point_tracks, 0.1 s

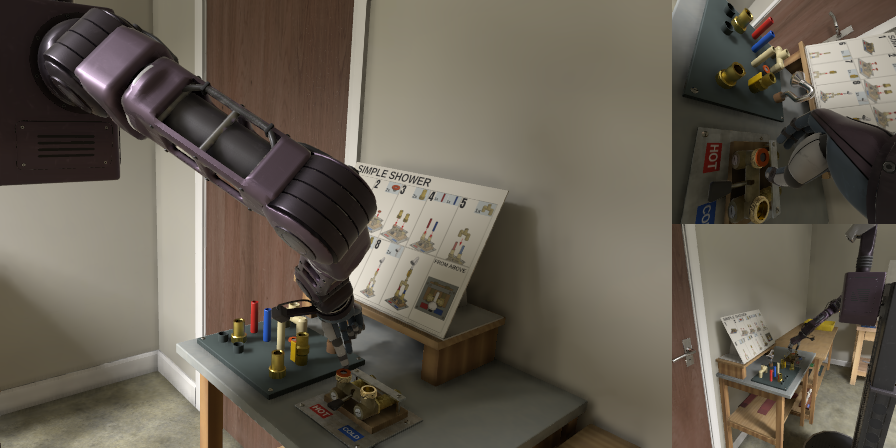R 14 219 931, 26 94 22, 1 -23 97, 34, tips 13 16 105, 20 62 105, 5 63 106, -8 34 56, -18 32 50. Base. Camera 513, 6 -97 -23
0: (324.7, 288.0, 0.905)
1: (343.4, 361.0, 0.905)
2: (343.4, 346.3, 0.958)
3: (0.013, 0.016, 0.105)
4: (0.020, 0.062, 0.105)
5: (0.005, 0.063, 0.106)
6: (-0.008, 0.034, 0.056)
7: (-0.018, 0.032, 0.050)
base: (0.000, 0.000, 0.000)

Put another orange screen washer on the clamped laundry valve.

0: (325.3, 287.6, 0.905)
1: (344.0, 360.6, 0.905)
2: (343.9, 346.0, 0.957)
3: (0.012, 0.016, 0.105)
6: (-0.008, 0.034, 0.055)
